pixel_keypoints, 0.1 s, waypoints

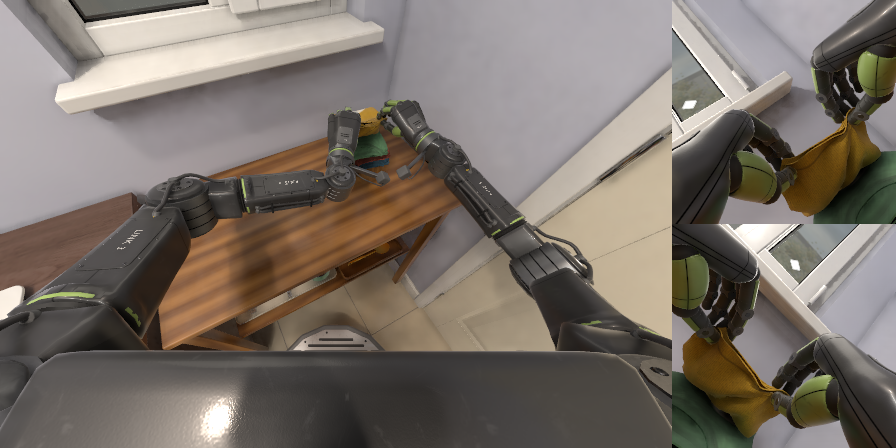R 133 -293 648, -39 -38 84, -38 -77 -52, 1, tips 15 40 123, 21 57 125, 4 56 125, -12 51 121, -27 53 109. L 35 -267 629, 0 -45 89, -15 88 45, 0, tips 16 -42 123, 22 -57 125, 4 -56 125, -12 -51 122, -28 -53 109. Base. Head 0 57. Camera 522, 0 -54 -84

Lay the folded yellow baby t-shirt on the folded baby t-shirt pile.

R574350506547350500546344507t501506498i499494498m500498499r500500500l500501500 L515366509511364506512353505t500495498i499506498m499501500r500499500l500500500
